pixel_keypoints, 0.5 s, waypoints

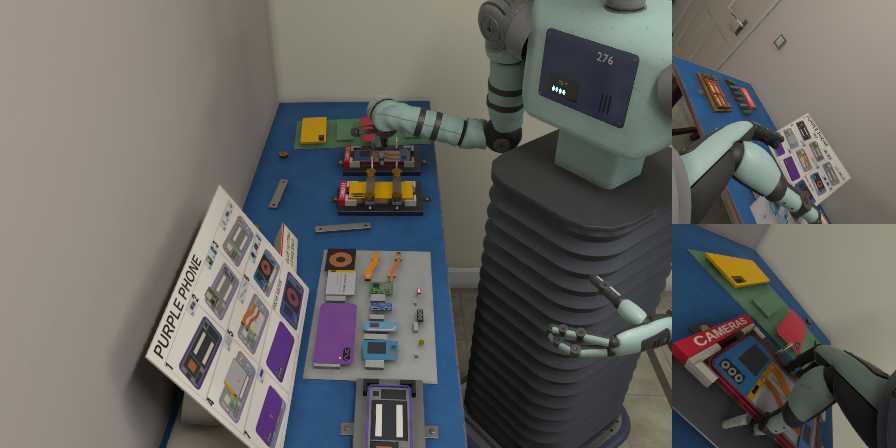R 127 -191 1675, 7 80 60, 7 -60 79, 47, tips 13 -1 105, 13 80 106, 6 38 53. L 319 109 808, -69 -45 57, 69 -64 33, 81, tips 13 10 103, 18 -89 104, 3 -89 105. Base. Camera 1688, -5 -81 -59

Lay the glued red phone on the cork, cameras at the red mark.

R544338500545407498545385502t500498500i500502500m500500500 L827697500 B500500500
